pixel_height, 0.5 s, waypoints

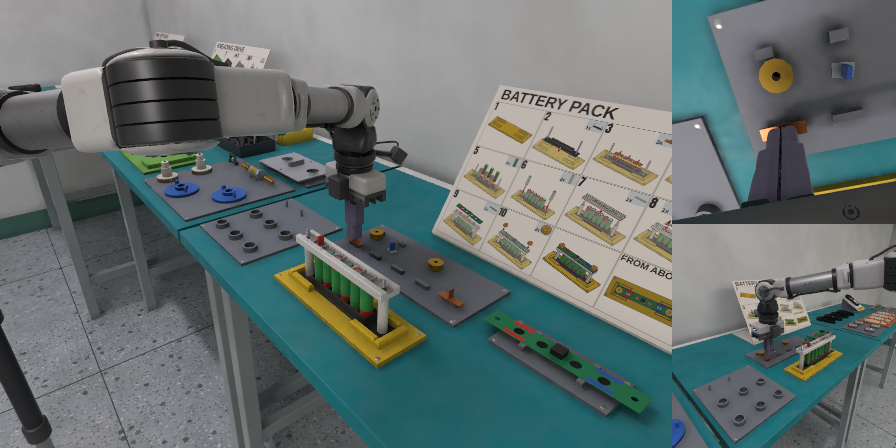R 28 379 725, 0 100 0, 60 0 -80, 0. Base. Camera 409, -1 45 89, 100 1 0

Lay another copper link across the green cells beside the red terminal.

R351222056500500500499
